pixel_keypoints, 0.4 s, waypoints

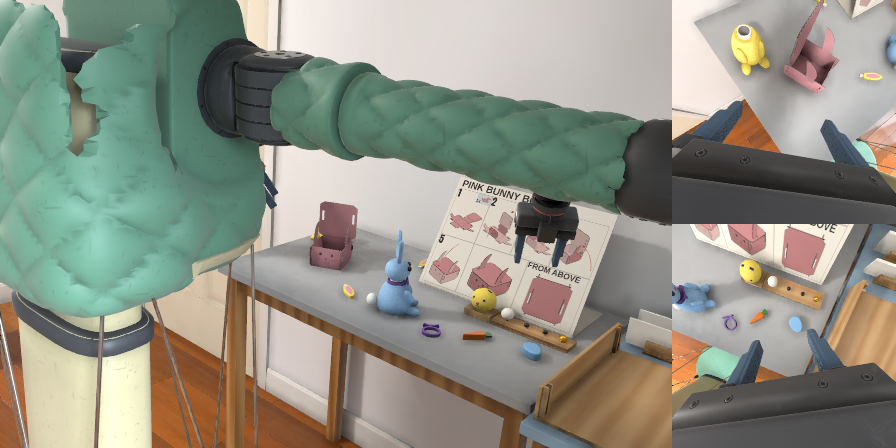R 402 68 1388, 0 77 63, 99 10 -12, 63. L -175 -74 1911, 52 80 30, 5 32 -94, 110. Camera 707, 6 -95 -32

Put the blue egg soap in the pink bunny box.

R712591541680650538720656539 L412405500
